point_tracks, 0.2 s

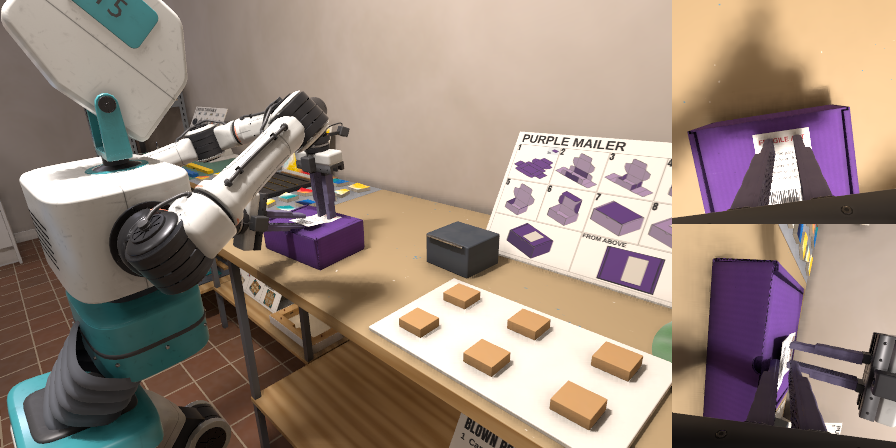R -92 -8 1070, 71 0 71, 15 -98 -15, 14. L -25 -30 1129, 13 91 39, 69 20 -70, 26. Base. Camera 460, -8 -93 -35
0: (257.1, 219.4, 0.986)
1: (296.8, 226.4, 1.073)
2: (298.6, 213.0, 1.068)
10: (318.9, 167.1, 1.082)
11: (331.4, 213.1, 1.113)
12: (319.5, 209.9, 1.145)
base: (0.000, 0.000, 0.000)

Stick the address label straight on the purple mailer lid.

0: (257.1, 219.6, 0.985)
1: (296.7, 227.1, 1.073)
2: (298.6, 213.1, 1.068)
10: (319.2, 169.4, 1.085)
11: (331.6, 215.3, 1.116)
12: (319.7, 212.0, 1.148)
